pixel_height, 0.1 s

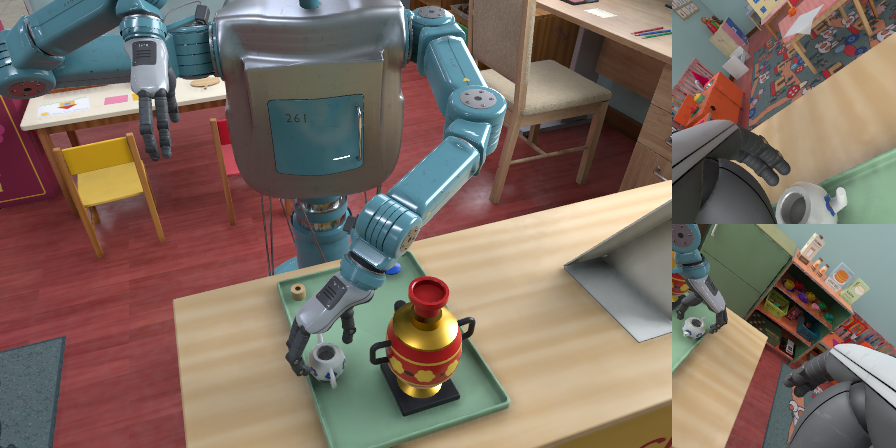R -275 373 724, 0 100 0, 9 0 -100, 96, tips 15 -12 123, 21 106 124, 4 106 125. L -39 621 494, 0 100 0, 82 0 57, 67, tips 15 -5 125, 21 -88 126, 4 -87 125. Base. Camera 682, -2 61 79, 100 3 0

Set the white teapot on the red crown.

L324356044500500500493t500496500i500504500m500505500 B500500500
